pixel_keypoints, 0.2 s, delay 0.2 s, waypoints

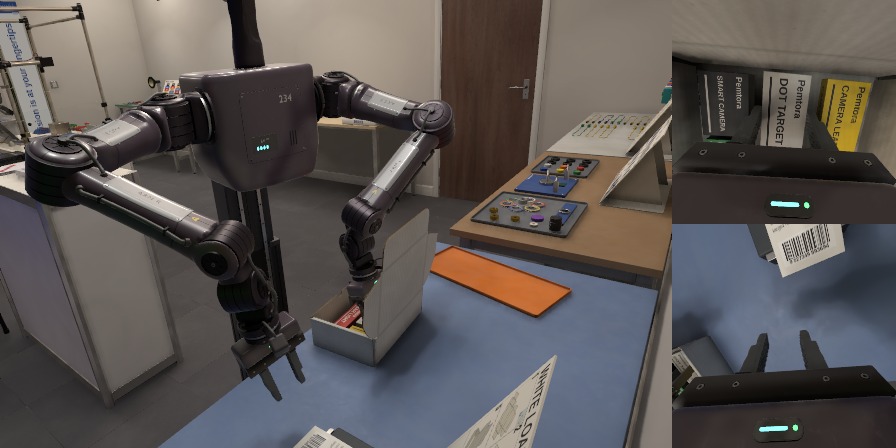R -86 284 801, 29 86 41, -77 47 -44, 40. L 102 238 1112, 25 94 25, -57 35 -74, 55. Base. Camera 675, -7 -92 -38

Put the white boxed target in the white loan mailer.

R427660500 L529578502533654505547633499 B500500500
